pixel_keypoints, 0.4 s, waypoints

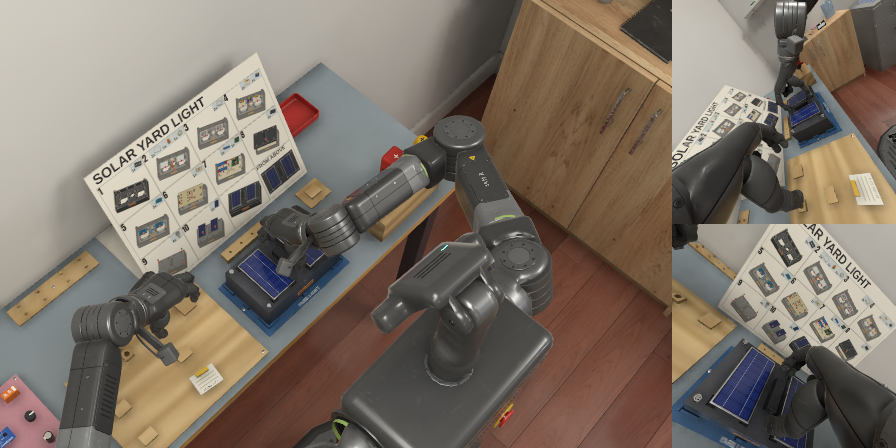R -101 54 1622, -6 50 86, -73 -61 31, 66, tips 15 6 124, 24 87 125, 7 87 125, -10 41 66, -22 39 59. L -278 155 1467, 1 40 92, -52 78 -34, 64, tips 15 -7 125, 24 -87 126, 7 -87 125, -10 -40 66, -22 -39 60. Base. Camera 2347, 6 -50 -86

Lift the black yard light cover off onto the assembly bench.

R447499509464568508430523509t500500500i500500500r500500500l500500500 L327598500327659501354604499t500499500i500500500r500500500l501500499 B500500500
